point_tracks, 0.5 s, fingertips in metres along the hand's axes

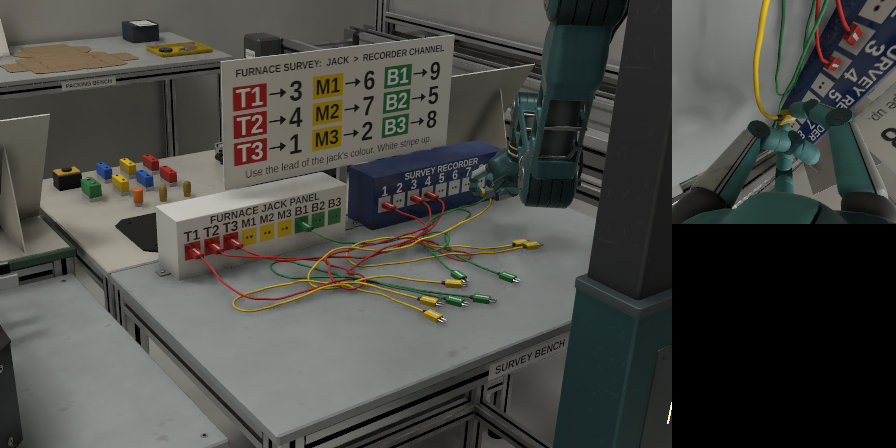R 319 -65 1861, -33 39 86, -30 -91 30, 25, tips 0 30 107, 14 8 150, -15 9 151. Base. Camera 730, 3 -92 -39
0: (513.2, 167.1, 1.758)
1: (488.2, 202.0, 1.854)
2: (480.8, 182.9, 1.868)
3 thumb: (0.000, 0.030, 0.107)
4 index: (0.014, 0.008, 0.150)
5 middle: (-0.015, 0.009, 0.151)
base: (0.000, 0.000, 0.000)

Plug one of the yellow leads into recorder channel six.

0: (503.8, 166.7, 1.823)
1: (475.9, 199.3, 1.915)
2: (469.8, 187.3, 1.923)
4 index: (-0.001, -0.001, 0.142)
5 middle: (0.000, 0.000, 0.142)
